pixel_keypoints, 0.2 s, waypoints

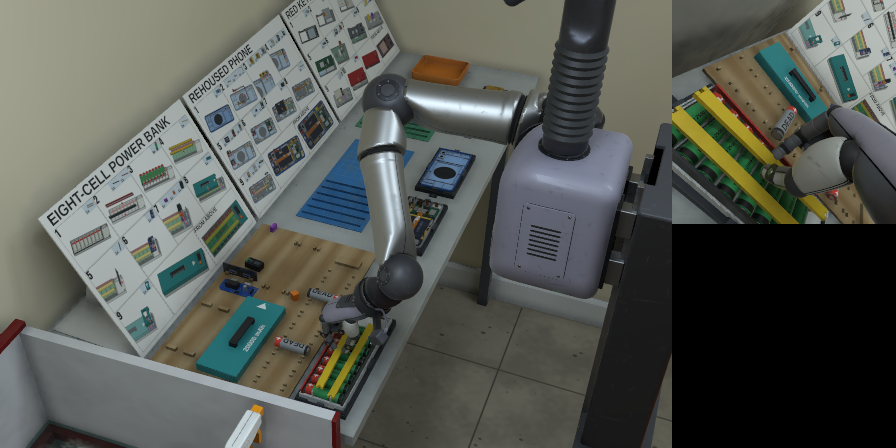R 6 204 1402, 2 79 61, -92 -23 32, 1, tips 13 30 104, 13 50 105, 5 37 54, -8 35 48. Base. Camera 1065, -1 -79 -61

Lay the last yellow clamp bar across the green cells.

R502601500506682500498678499t501508498i501492497m500501499r500501499 B500500500
